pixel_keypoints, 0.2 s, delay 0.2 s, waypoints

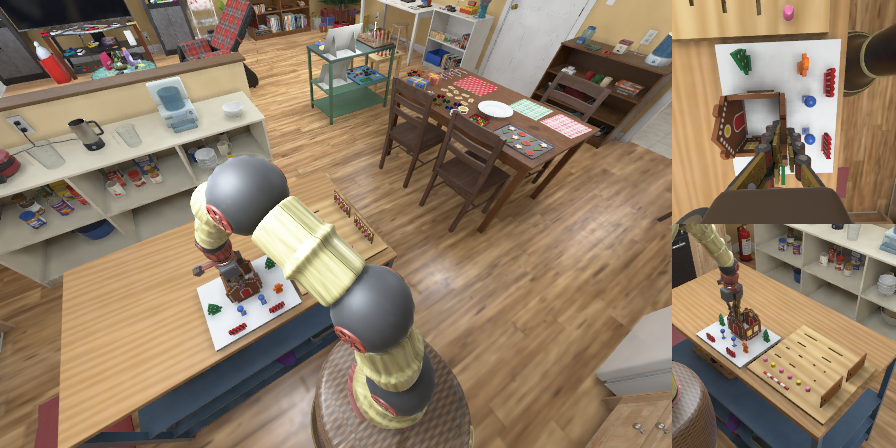R -340 212 920, -1 63 78, 53 66 -53, 7. Base. Camera 1846, 0 -62 -78

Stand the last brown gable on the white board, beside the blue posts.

R395563501404584498405590504 B500499500
